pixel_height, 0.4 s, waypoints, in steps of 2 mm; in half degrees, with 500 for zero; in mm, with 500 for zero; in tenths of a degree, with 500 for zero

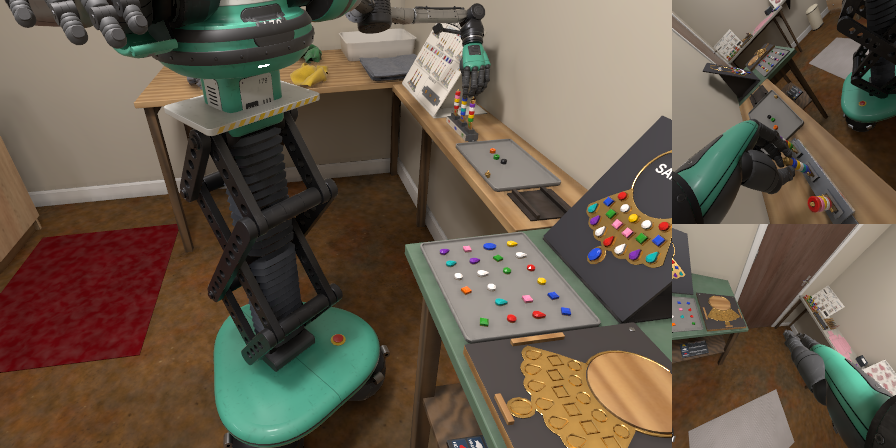R -226 71 418, 0 100 0, 70 0 -72, 30, tips 55 104 74, 27 143 97, 5 153 102, -18 145 97, -40 123 85. L 376 414 1329, 0 100 0, 5 0 100, 8, tips 15 -35 124, 22 -62 126, 4 -54 124, -12 -53 122, -28 -55 109. Base. Camera 1334, -2 55 84, 100 4 0

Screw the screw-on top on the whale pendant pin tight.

R087042632500500500499t500500500i500500500m500500499r500500500l500500500 L465092460500453500518t500509500i499495500m500488501r500486500l500489500 B500500500
